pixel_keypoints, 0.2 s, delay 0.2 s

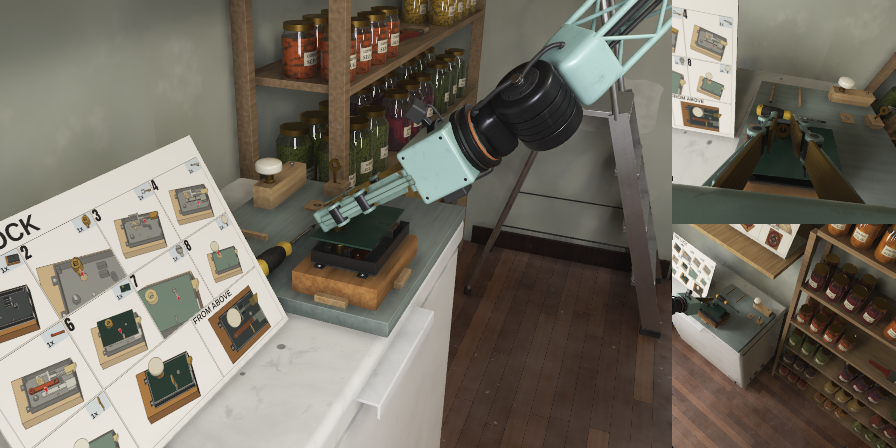R 0 -19 1024, -74 38 55, 40 -41 82, 26. Camera 559, 0 -90 -43

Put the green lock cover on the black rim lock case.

R565443503501496515506487494
